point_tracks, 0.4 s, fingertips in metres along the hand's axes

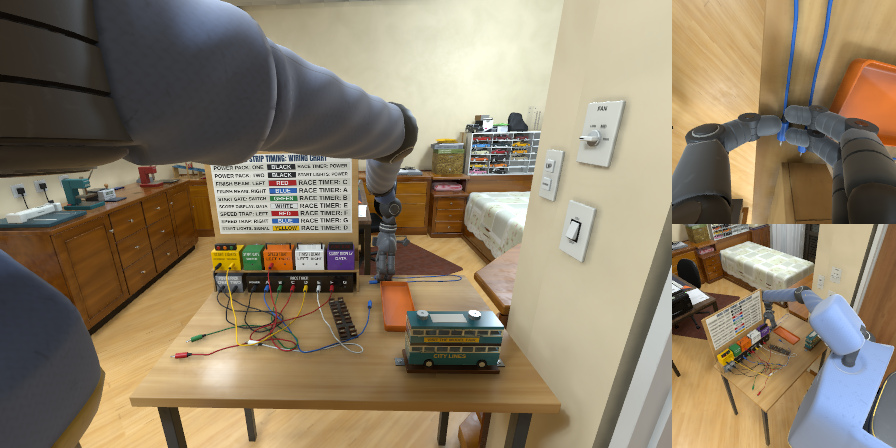R 167 198 1144, -9 97 22, 6 23 -97, 3, tips 0 -14 159, 15 10 159, -15 12 160. Base. Camera 556, -2 -95 -31
0: (384.5, 245.7, 1.117)
1: (379.9, 275.6, 1.155)
2: (381.2, 278.1, 1.133)
3 thumb: (0.000, -0.014, 0.159)
4 index: (0.015, 0.010, 0.159)
5 middle: (-0.015, 0.012, 0.160)
base: (0.000, 0.000, 0.000)

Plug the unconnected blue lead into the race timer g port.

0: (387.9, 230.8, 1.096)
1: (381.2, 261.5, 1.134)
2: (382.0, 263.5, 1.114)
3 thumb: (0.000, -0.003, 0.153)
4 index: (0.015, 0.003, 0.155)
5 middle: (-0.015, 0.003, 0.155)
